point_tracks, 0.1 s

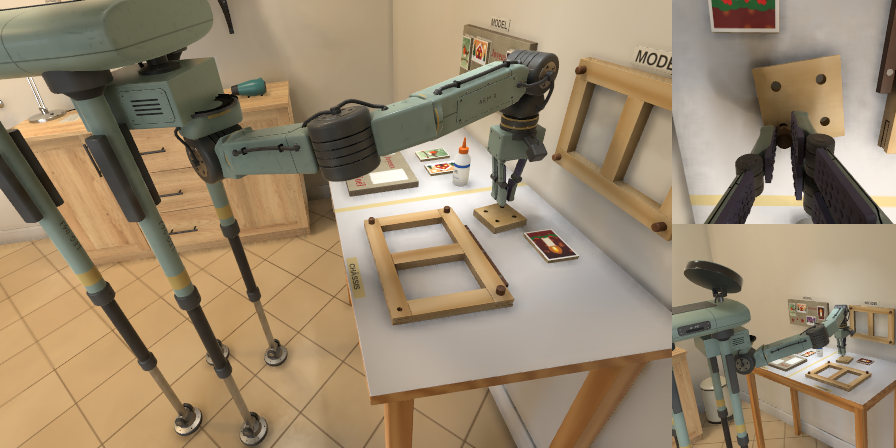R 361 -66 764, 11 81 58, -99 15 -3, 12. Base. Camera 478, -10 -81 -58
0: (514.2, 139.4, 0.694)
1: (510.9, 191.3, 0.764)
2: (496.5, 193.4, 0.763)
base: (0.000, 0.000, 0.000)

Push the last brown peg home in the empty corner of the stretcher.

0: (513.5, 131.7, 0.675)
1: (507.5, 186.0, 0.745)
2: (498.2, 187.4, 0.744)
